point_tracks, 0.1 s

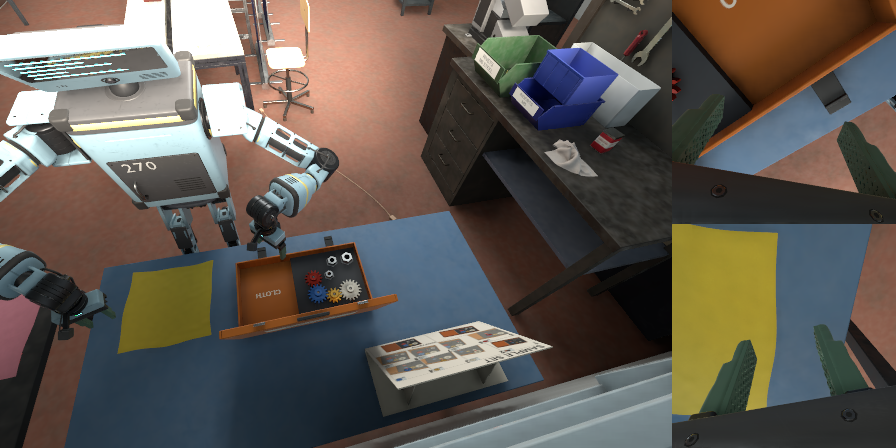R -706 286 907, -6 58 81, -87 37 -33, 50. L -224 82 1043, -6 58 81, -82 -50 30, 96. Base. Camera 1041, 5 -58 -81
0: (74.0, 303.7, 0.809)
1: (112.5, 312.8, 0.918)
2: (86.5, 323.8, 0.895)
10: (265.7, 227.0, 0.946)
11: (257.8, 238.2, 1.061)
12: (283.0, 255.6, 1.026)
base: (0.000, 0.000, 0.000)

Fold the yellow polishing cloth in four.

0: (75.5, 302.1, 0.813)
1: (113.9, 313.1, 0.919)
2: (87.9, 320.8, 0.902)
10: (260.3, 229.9, 0.942)
11: (254.8, 240.3, 1.058)
12: (276.2, 258.9, 1.021)
